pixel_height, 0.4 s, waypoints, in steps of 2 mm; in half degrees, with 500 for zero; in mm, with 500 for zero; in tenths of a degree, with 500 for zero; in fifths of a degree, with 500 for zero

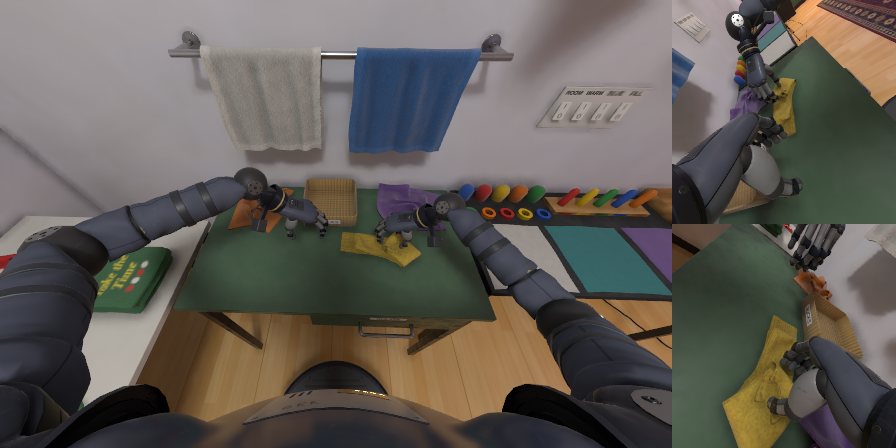R 181 614 402, 0 100 0, -94 0 34, 50, tips 15 14 124, 21 80 125, 4 80 125, -13 81 122, -28 83 110. L -85 534 377, 0 100 0, -99 0 -14, 64, tips 15 -7 124, 21 -86 125, 4 -86 126, -13 -86 121, -28 -89 109. Base. Head 0 52. Camera 1456, 0 79 62, 100 0 0

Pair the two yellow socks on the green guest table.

R400233452500512500546t500474499i500526499m500526500r500526500l500521493 L334232451500516500501t500500500i500499500m500500500r500500500l500500500 B500500500 E501500
